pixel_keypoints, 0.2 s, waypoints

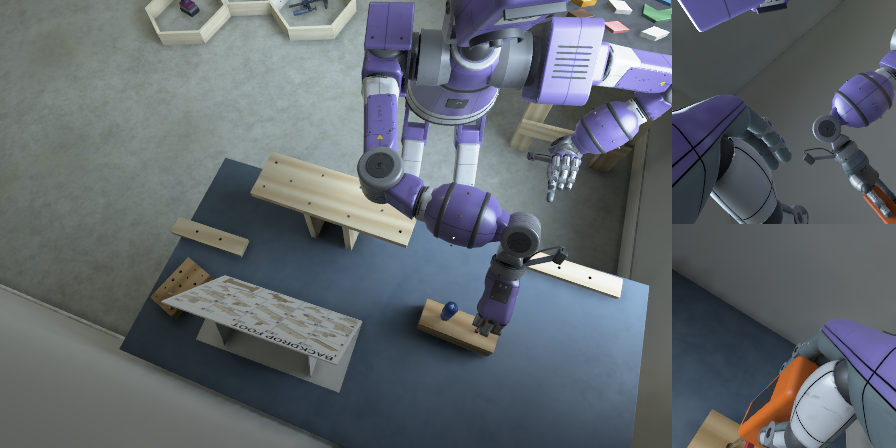R 338 198 933, 12 44 89, -38 85 -37, 35, tips 16 20 124, 22 69 125, 3 70 125, -13 56 119. L 522 -81 1048, -37 87 -34, 23 44 87, 45, tips 15 -17 124, 21 -76 125, 4 -77 125, -13 -76 122. Base. Camera 1194, -8 -41 -91

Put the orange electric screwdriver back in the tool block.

R667613507657624503652650509t506553474i498468486m502481493r501499499 L723389500711459503717437497t500500500r500500500 B500500500
